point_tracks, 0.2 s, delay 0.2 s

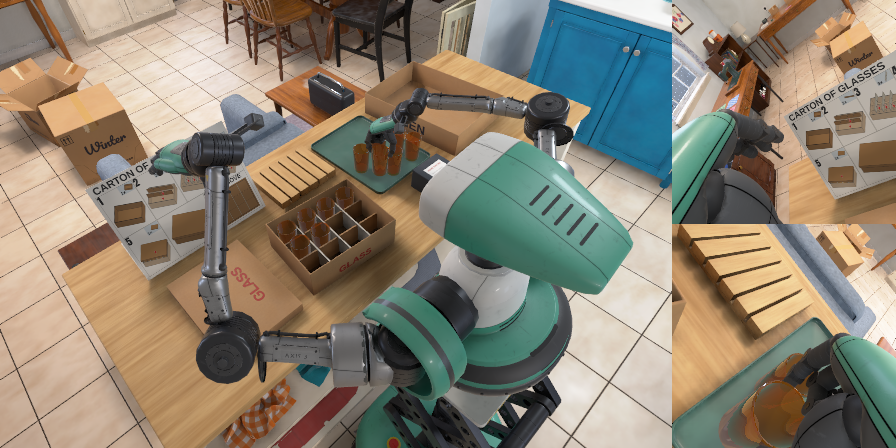R 141 -232 1385, 6 66 75, -90 -28 32, 32, tips 15 14 124, 15 79 125, 7 44 68, -10 40 61, -21 39 54. L -284 -85 857, -16 51 84, 78 59 -21, 96, tips 15 12 123, 21 -106 124, 4 -106 125, -13 -107 122, -28 -104 102. Base. Camera 1029, -5 -66 -75
0: (379.9, 118.6, 1.295)
1: (387.1, 152.1, 1.377)
2: (371.6, 148.3, 1.394)
3: (0.015, 0.014, 0.124)
4: (0.015, 0.079, 0.125)
5: (0.007, 0.044, 0.068)
6: (-0.010, 0.040, 0.061)
7: (-0.021, 0.039, 0.054)
10: (182.6, 138.8, 0.756)
11: (211.9, 197.1, 0.845)
12: (170.1, 163.4, 0.869)
13: (0.015, 0.012, 0.123)
14: (0.021, -0.106, 0.124)
15: (0.004, -0.106, 0.125)
16: (-0.013, -0.107, 0.122)
17: (-0.028, -0.104, 0.102)
base: (0.000, 0.000, 0.000)

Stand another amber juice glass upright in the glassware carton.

0: (375.4, 106.5, 1.216)
1: (380.9, 142.2, 1.300)
2: (369.2, 139.5, 1.312)
3: (0.016, 0.029, 0.122)
4: (0.016, 0.064, 0.123)
5: (0.007, 0.044, 0.065)
6: (-0.010, 0.041, 0.058)
7: (-0.021, 0.040, 0.052)
10: (182.6, 138.9, 0.756)
11: (211.9, 197.2, 0.845)
12: (170.1, 163.5, 0.869)
